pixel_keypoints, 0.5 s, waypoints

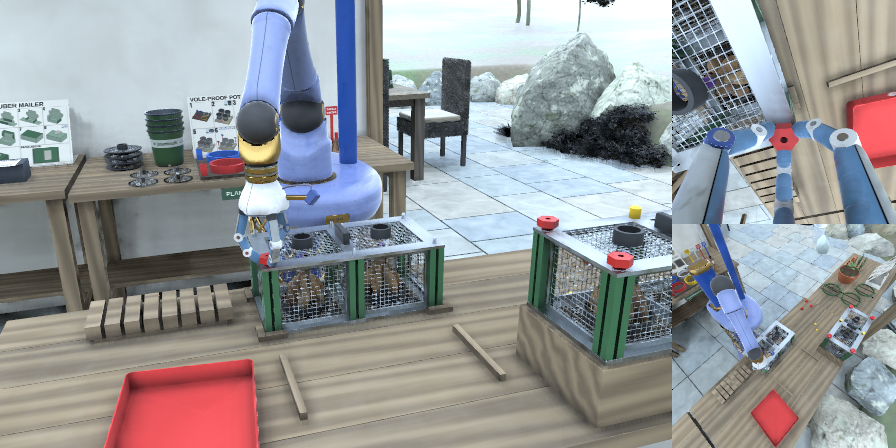R -128 60 1127, 3 94 33, -56 29 -78, 23, tips 0 -19 145, 17 10 145, -17 10 145. Base. Camera 584, -3 -94 -33

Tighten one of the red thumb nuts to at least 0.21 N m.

R427454499438546482424545516t500523487i470483478m528483479 B500500500
